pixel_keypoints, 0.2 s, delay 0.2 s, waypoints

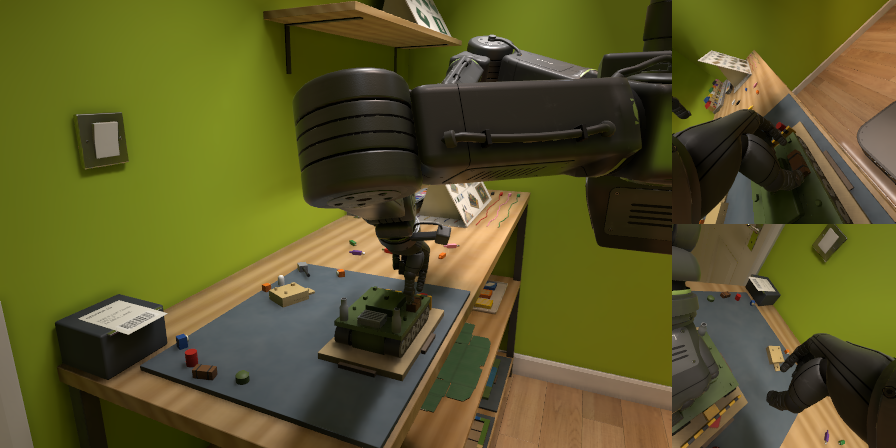R 84 -23 850, 1 96 27, -99 -2 12, 18, tips 12 18 104, 12 61 105, 6 37 62, -9 33 55, -18 33 50. L 131 111 781, 2 96 27, -45 25 -86, 25, tips 13 -13 104, 13 -66 105, 5 -36 60, -8 -34 52, -18 -33 47. Base. Camera 411, -2 -96 -27

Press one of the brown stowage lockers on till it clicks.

R545380501557480500533480501t499498500i500500500m500500500r500500500l501500499 L582490517575600515584584519t500499500i500500500m500500501r500500502l501501502 B501500500
